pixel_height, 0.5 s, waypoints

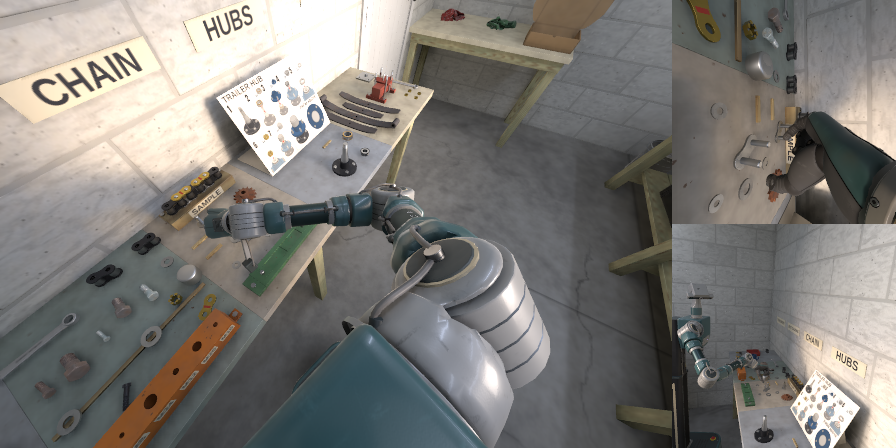R -306 555 353, -10 79 60, -99 0 -16, 40, tips 15 9 125, 15 85 126, 6 43 74, -10 41 66, -21 39 60. Base. Camera 637, 0 84 55, 100 0 0

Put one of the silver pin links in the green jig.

R237232036500498500499t500501500i500500500m500500499r500500500l500500500 B500500500
